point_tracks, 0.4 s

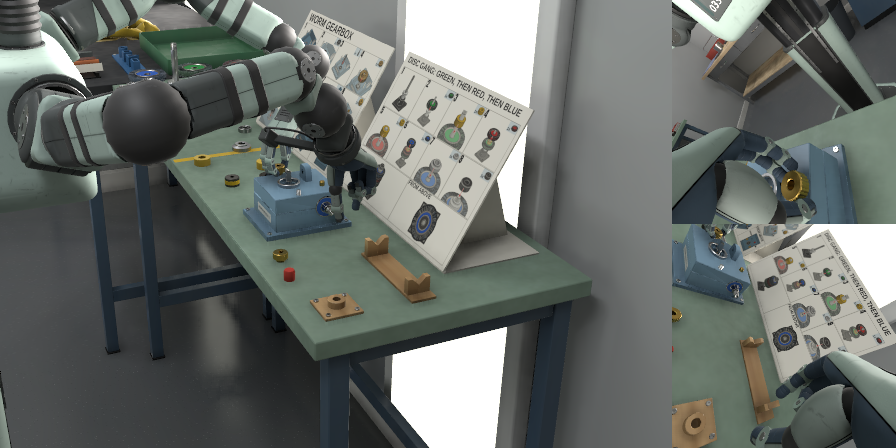R 18 -23 1307, -1 91 41, 52 -35 78, 20, tips 13 16 105, 13 62 105, 5 37 62, -9 34 55. L -108 -108 1683, -1 91 42, 50 -36 79, 28, tips 14 -19 104, 20 -59 106, 5 -59 106, -8 -36 47. Base. Camera 695, 1 -91 -42
0: (348.2, 128.7, 1.258)
1: (340.0, 212.2, 1.291)
2: (354.1, 202.8, 1.323)
3: (0.013, 0.016, 0.105)
4: (0.013, 0.062, 0.105)
5: (0.005, 0.037, 0.062)
6: (-0.009, 0.034, 0.055)
10: (276.4, 103.4, 1.633)
11: (284.5, 161.3, 1.702)
12: (270.5, 169.1, 1.664)
13: (0.014, -0.019, 0.104)
14: (0.020, -0.059, 0.106)
15: (0.005, -0.059, 0.106)
16: (-0.008, -0.036, 0.047)
base: (0.000, 0.000, 0.000)

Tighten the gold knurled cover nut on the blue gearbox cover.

0: (348.0, 128.6, 1.258)
1: (339.9, 212.1, 1.291)
2: (354.0, 202.8, 1.323)
4: (0.013, 0.063, 0.105)
6: (-0.009, 0.034, 0.054)
10: (276.5, 102.9, 1.633)
11: (274.8, 160.1, 1.705)
12: (280.7, 169.3, 1.661)
13: (0.013, -0.018, 0.104)
14: (0.020, -0.061, 0.106)
15: (0.006, -0.061, 0.106)
16: (-0.008, -0.034, 0.053)
